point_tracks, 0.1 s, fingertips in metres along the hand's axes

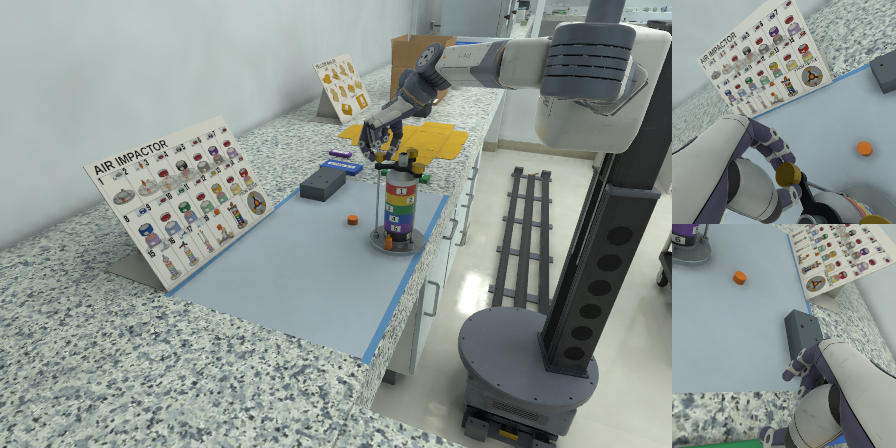R 168 -244 1347, 0 87 49, -82 28 -50, 37, tips 15 11 125, 15 82 125, 6 44 74, -10 40 66, -21 39 60. L 102 -159 953, 0 87 49, 100 5 -8, 19, tips 15 -31 124, 23 -65 125, 6 -65 125, -10 -43 56, -22 -42 51. Base. Camera 567, 0 -87 -49
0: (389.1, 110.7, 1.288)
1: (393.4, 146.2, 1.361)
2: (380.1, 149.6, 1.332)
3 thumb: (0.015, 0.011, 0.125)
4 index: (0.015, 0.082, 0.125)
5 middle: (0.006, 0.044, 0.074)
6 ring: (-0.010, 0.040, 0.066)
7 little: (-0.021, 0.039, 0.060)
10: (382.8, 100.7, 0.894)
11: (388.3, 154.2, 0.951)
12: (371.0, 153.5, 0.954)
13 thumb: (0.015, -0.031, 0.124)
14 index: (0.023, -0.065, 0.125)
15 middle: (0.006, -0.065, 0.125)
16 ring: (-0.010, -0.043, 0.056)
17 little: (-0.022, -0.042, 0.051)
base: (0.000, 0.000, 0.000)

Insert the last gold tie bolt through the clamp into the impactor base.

0: (388.9, 110.9, 1.288)
1: (393.3, 146.3, 1.361)
2: (380.0, 149.7, 1.332)
6 ring: (-0.010, 0.040, 0.065)
7 little: (-0.022, 0.039, 0.059)
10: (381.9, 103.2, 0.895)
11: (384.5, 156.6, 0.951)
12: (373.9, 155.5, 0.958)
13 thumb: (0.018, -0.056, 0.114)
14 index: (0.021, -0.052, 0.121)
15 middle: (0.006, -0.051, 0.119)
17 little: (-0.021, -0.041, 0.051)
